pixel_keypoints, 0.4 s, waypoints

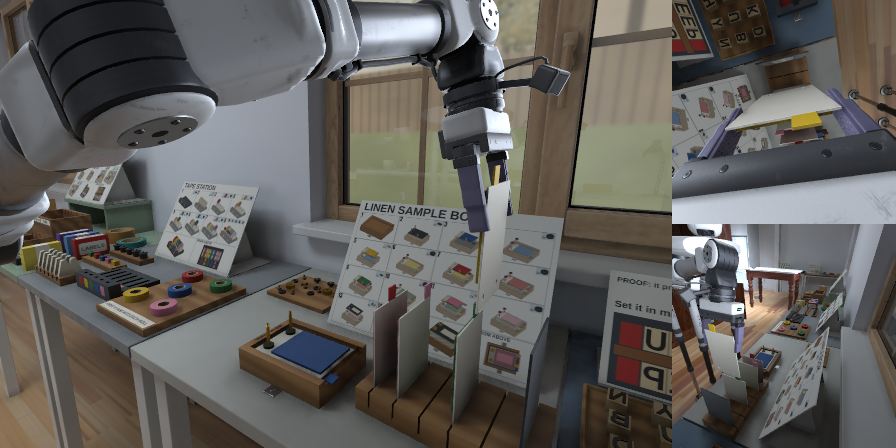R 192 -13 440, 19 98 8, -61 18 -77, 100. Base. Camera 392, -1 -98 -21

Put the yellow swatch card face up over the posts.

R548319613559445638519458671 B500500500
